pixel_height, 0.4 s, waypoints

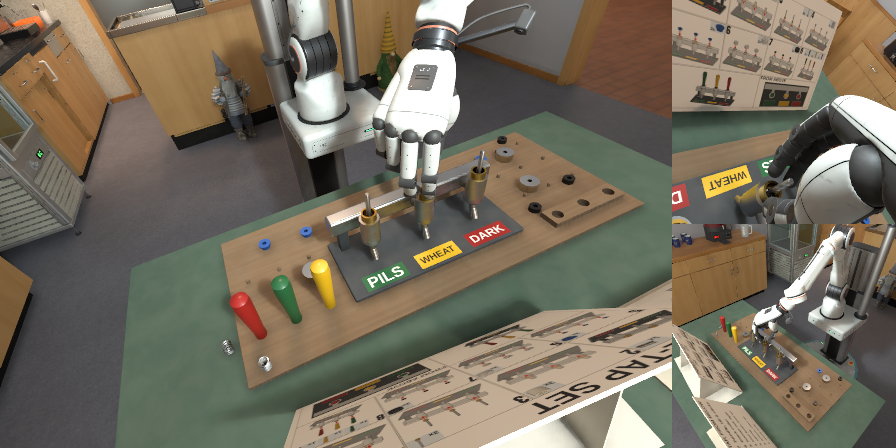R 104 355 442, 0 100 0, -46 0 -89, 22, tips 21 45 177, 34 88 178, 8 88 178, -14 57 93, -30 56 84. Base. Camera 518, -10 70 71, 99 14 0

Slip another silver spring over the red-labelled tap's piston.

R423160206500500500504t500498500i500502500m500502500r500500500l500500500
